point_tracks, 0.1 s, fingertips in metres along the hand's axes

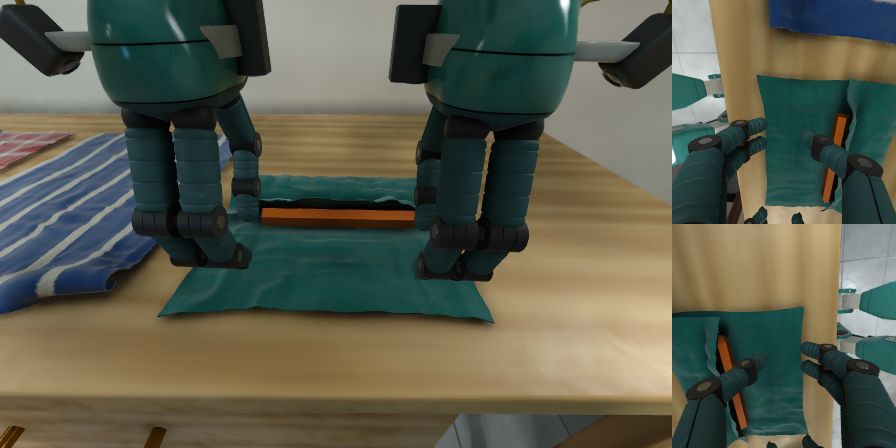R 73 8 201, -1 80 60, -6 59 -80, 36, tips 0 -27 146, 12 26 147, -12 26 147. L -76 1 205, 1 80 61, 6 -61 79, 36, tips 0 27 145, 12 -26 146, -12 -26 146. Base. Head 0 38. Camera 973, 0 -79 -61
0: (490.2, 37.9, 0.129)
1: (425.4, 212.6, 0.223)
2: (443.2, 260.6, 0.178)
3 thumb: (0.000, -0.027, 0.146)
4 index: (0.012, 0.026, 0.147)
5 middle: (-0.012, 0.026, 0.147)
10: (177.5, 29.2, 0.132)
11: (246.2, 203.9, 0.227)
12: (219.7, 249.3, 0.183)
13 thumb: (0.000, 0.027, 0.145)
14 index: (0.012, -0.026, 0.146)
15 middle: (-0.012, -0.026, 0.146)
base: (0.000, 0.000, 0.000)
head: (0.001, 0.661)

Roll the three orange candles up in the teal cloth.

0: (505.9, 43.4, 0.117)
1: (430.2, 224.3, 0.212)
2: (450.4, 279.7, 0.167)
5 middle: (-0.012, 0.027, 0.147)
10: (159.5, 27.8, 0.121)
11: (239.7, 210.0, 0.217)
12: (210.8, 260.2, 0.174)
